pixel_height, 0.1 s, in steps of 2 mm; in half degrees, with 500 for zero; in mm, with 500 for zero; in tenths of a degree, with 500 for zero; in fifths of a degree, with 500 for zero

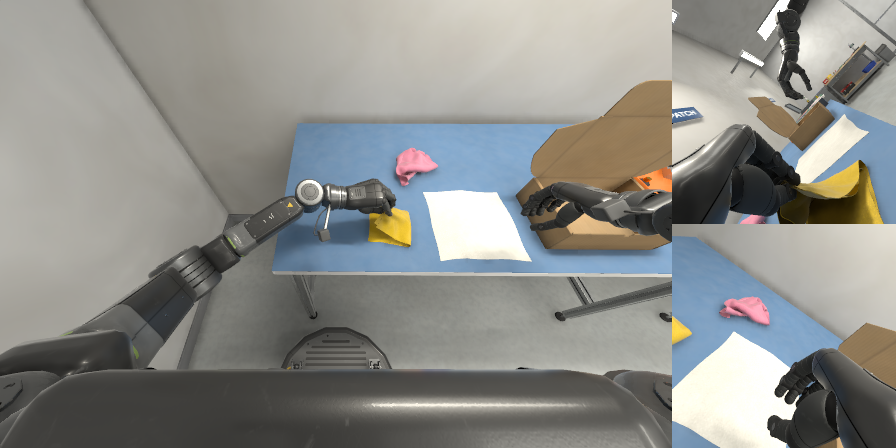R 441 413 287, -10 99 10, -1 -10 100, 21, tips 15 29 124, 21 65 125, 4 65 125, -13 65 122, -28 67 109. L 143 491 369, 68 71 17, -73 68 8, 0, tips 13 -38 125, 24 -46 124, 3 -49 126, -13 -47 122, -27 -49 109. Base. Head 0 54. Camera 1374, 0 83 55, 100 0 0

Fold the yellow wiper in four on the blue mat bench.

R532218481500500500501t500499500i500500500m500500500r500500500l500500500 L382212434500500493500t505475490i496510496m502509496r500500500l500500500 B500500500 E500499
